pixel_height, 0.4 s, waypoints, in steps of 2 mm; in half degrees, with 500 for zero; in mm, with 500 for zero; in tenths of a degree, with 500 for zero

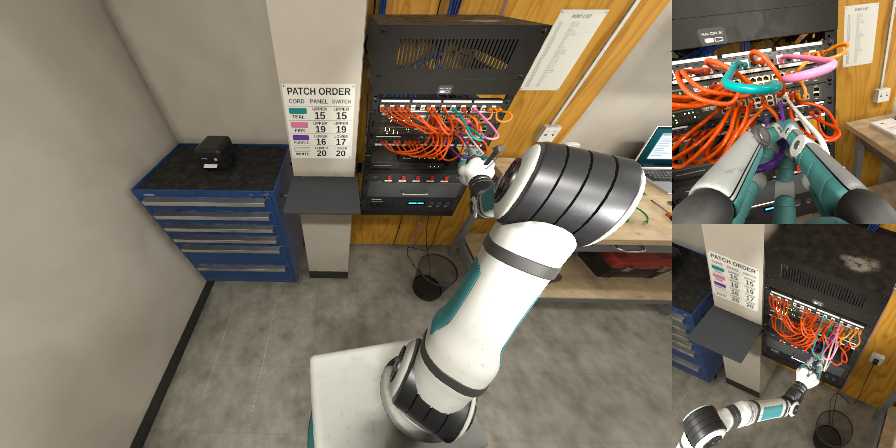R 465 395 714, 17 -10 98, 47 88 1, 2, tips 0 -9 149, 9 -3 152, 6 7 151, -4 8 151, -7 -2 151. Base. Camera 1622, 0 73 69, 100 0 0

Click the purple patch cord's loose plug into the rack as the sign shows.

R470151614501498500564t500538468i446517449m466455448r531455449l552516450 B500500500
